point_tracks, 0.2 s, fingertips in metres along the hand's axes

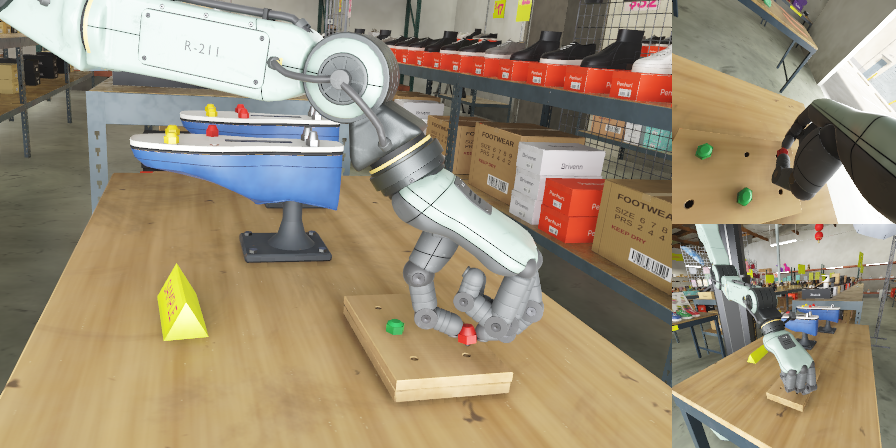R 123 108 569, -6 96 29, 97 13 -22, 4, tips 22 39 129, 24 69 131, 8 54 76, -14 52 67. Base. Camera 297, 6 -96 -29
0: (486.0, 215.7, 0.534)
1: (455.8, 338.2, 0.571)
2: (482.0, 342.7, 0.566)
3 thumb: (0.022, 0.039, 0.129)
4 index: (0.024, 0.069, 0.131)
5 middle: (0.008, 0.054, 0.076)
6 ring: (-0.014, 0.052, 0.067)
base: (0.000, 0.000, 0.000)

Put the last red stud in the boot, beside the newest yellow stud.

0: (490.2, 183.5, 0.526)
1: (461.4, 310.7, 0.562)
2: (483.7, 313.4, 0.559)
3 thumb: (0.022, 0.045, 0.126)
4 index: (0.025, 0.063, 0.128)
5 middle: (0.008, 0.055, 0.076)
